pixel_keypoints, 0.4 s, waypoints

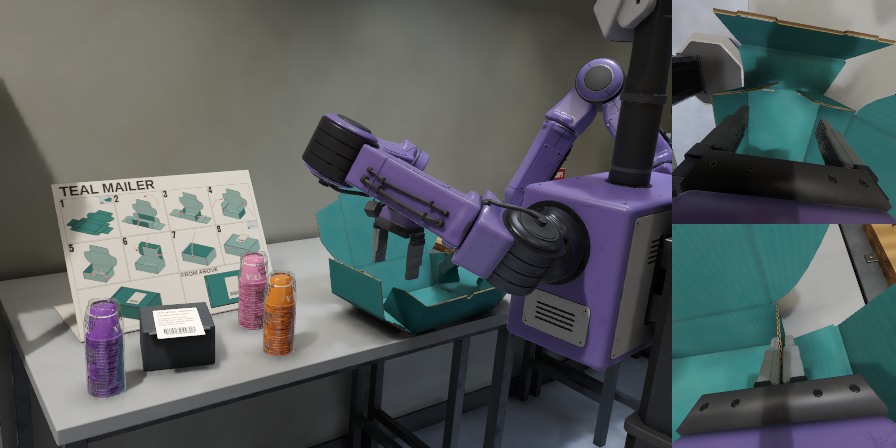R 260 100 1536, -49 50 71, 77 -12 62, 6. L 120 82 1328, -7 95 30, -57 -29 77, 94. Base. Camera 1347, 5 -96 -26

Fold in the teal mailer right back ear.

R639528503605566503610565500 L553491491530561491565590490 B500500500
